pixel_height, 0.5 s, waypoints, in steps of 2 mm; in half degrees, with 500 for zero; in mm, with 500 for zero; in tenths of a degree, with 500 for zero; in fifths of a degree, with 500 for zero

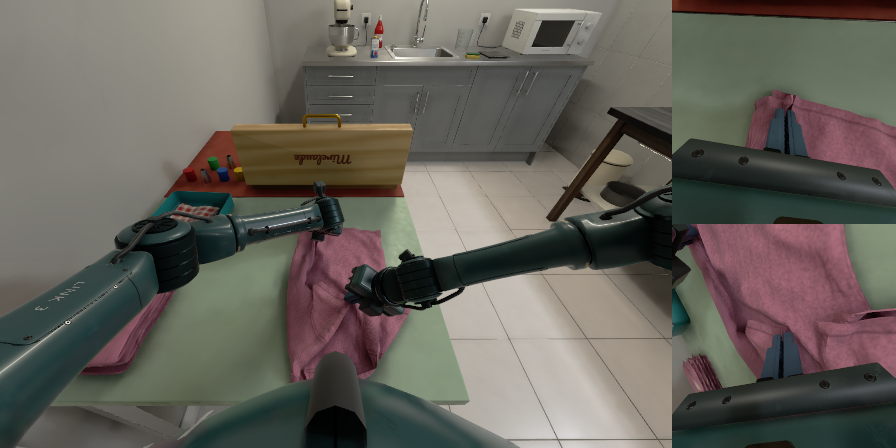R 34 515 311, -46 82 34, 80 55 -24, 2. L -61 521 539, -20 77 60, 97 25 1, 2. Base. Head 0 43. Camera 1348, 0 68 73, 100 0 0

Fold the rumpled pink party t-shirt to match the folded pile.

R349296420501499502501 L314227413500500500501 B500500500
